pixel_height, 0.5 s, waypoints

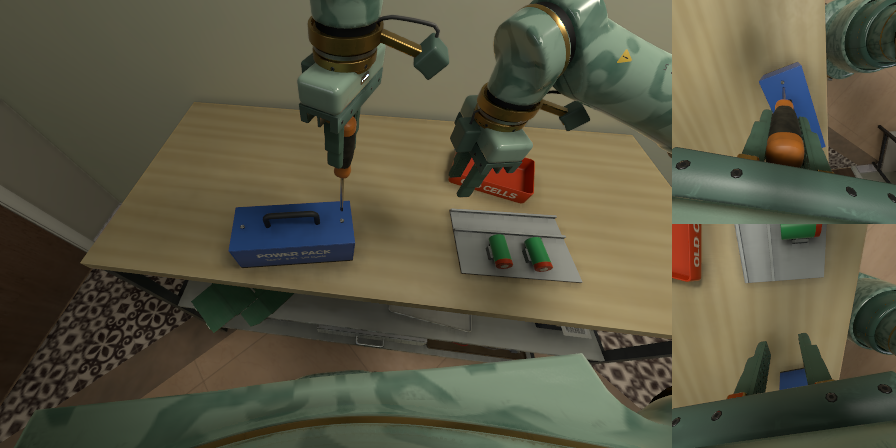R 212 330 299, 0 100 0, 8 0 -100, 34. L 8 251 284, 0 100 0, -49 0 -87, 28. Base. Camera 521, 0 84 54, 100 0 0

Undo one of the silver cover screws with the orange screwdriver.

L342148268500614500472 B500500500
